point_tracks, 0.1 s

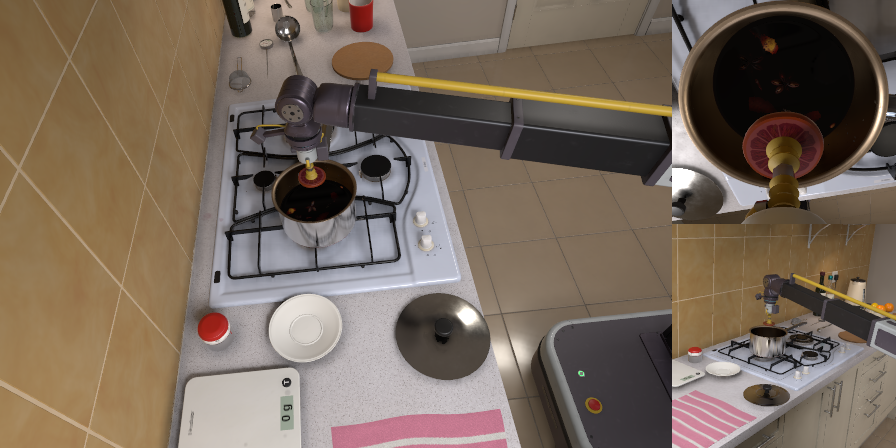R -51 -100 999, 9 61 79, -7 -79 61, 0. Camera 1810, -9 -61 -79
0: (302.2, 130.8, 0.905)
1: (310.7, 178.3, 0.993)
2: (310.3, 171.3, 1.006)

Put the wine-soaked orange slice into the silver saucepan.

0: (303.7, 139.0, 0.921)
1: (311.9, 185.0, 1.010)
2: (311.5, 178.0, 1.022)
